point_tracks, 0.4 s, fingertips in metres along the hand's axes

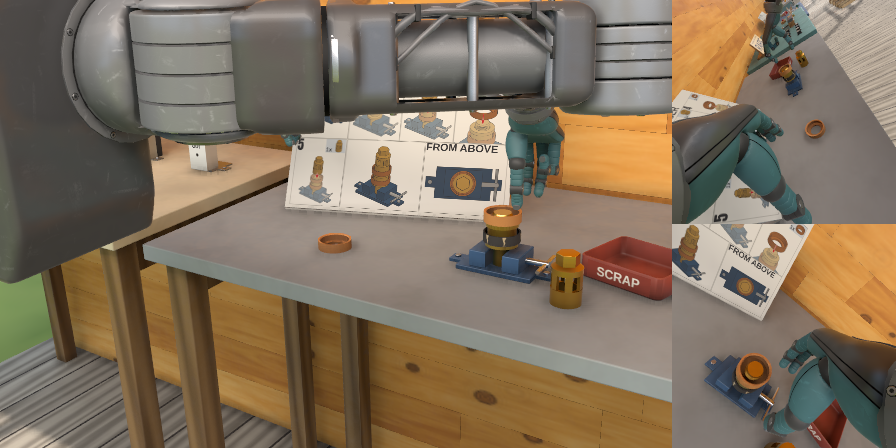R 269 -44 1109, 1 96 28, 49 -24 84, 66, tips 14 6 124, 24 87 125, 7 88 125, -10 40 66. L -132 -148 1336, 5 94 34, -96 -5 29, 96, tips 15 12 123, 21 -106 124, 4 -106 125, -13 -107 122. Base. Camera 483, -4 -94 -34
0: (529.7, 107.6, 1.076)
1: (515.5, 198.8, 1.073)
2: (532.6, 186.0, 1.145)
3 thumb: (0.014, 0.006, 0.124)
4 index: (0.024, 0.087, 0.125)
5 middle: (0.007, 0.088, 0.125)
6 ring: (-0.010, 0.040, 0.066)
10: (251.7, 66.3, 1.296)
11: (226.8, 136.1, 1.353)
12: (289.5, 137.5, 1.320)
13 thumb: (0.015, 0.012, 0.123)
14 index: (0.021, -0.106, 0.124)
15 middle: (0.004, -0.106, 0.125)
16 ring: (-0.013, -0.107, 0.122)
base: (0.000, 0.000, 0.000)

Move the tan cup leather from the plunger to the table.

0: (507.0, 106.4, 1.109)
1: (494.9, 195.4, 1.116)
2: (512.8, 178.8, 1.186)
3 thumb: (0.015, 0.006, 0.124)
4 index: (0.024, 0.088, 0.125)
10: (251.7, 66.0, 1.295)
11: (226.8, 135.9, 1.353)
12: (289.6, 137.3, 1.319)
